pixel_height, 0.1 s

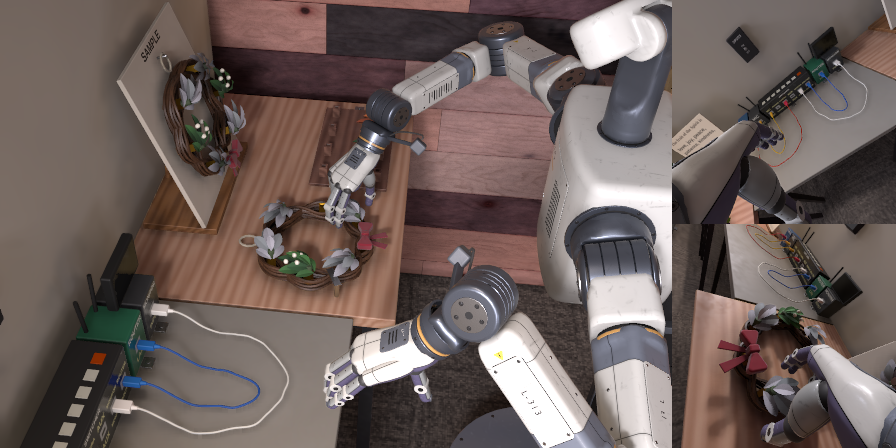R 47 1089 1279, -1 100 0, -73 -1 -69, 80, tips 14 -1 124, 23 94 126, 6 95 126, -10 42 63, -22 40 56. L 67 857 648, 0 100 0, 99 0 -12, 96, tips 15 12 123, 21 -106 124, 4 -106 125, -13 -107 122, -28 -104 102. Base. Camera 1141, 1 66 75, 100 -1 0

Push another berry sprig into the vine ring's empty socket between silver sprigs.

R353199075500497500499t500501500i501500500m500499500r500500501l500500502 L379389283 B500500500
